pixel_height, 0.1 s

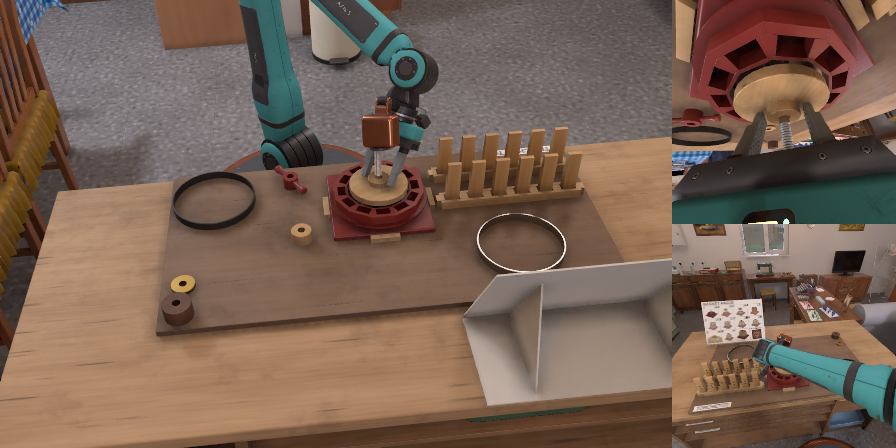R 48 958 1229, -34 81 -48, 82 0 -58, 52. Camera 1049, -3 66 75, 100 4 0

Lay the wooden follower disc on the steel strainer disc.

R378175091500500500506
